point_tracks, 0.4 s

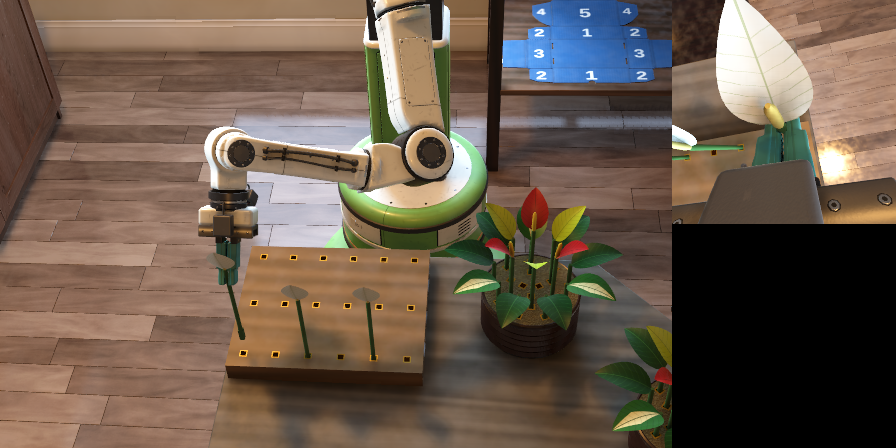R -188 93 1818, -2 99 14, -99 -4 15, 7. Base. Camera 2351, -8 -70 -71
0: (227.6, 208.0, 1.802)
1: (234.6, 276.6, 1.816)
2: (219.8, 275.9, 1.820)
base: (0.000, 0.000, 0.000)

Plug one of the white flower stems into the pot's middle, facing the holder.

0: (270.2, 174.2, 1.758)
1: (266.9, 244.6, 1.774)
2: (256.1, 242.5, 1.780)
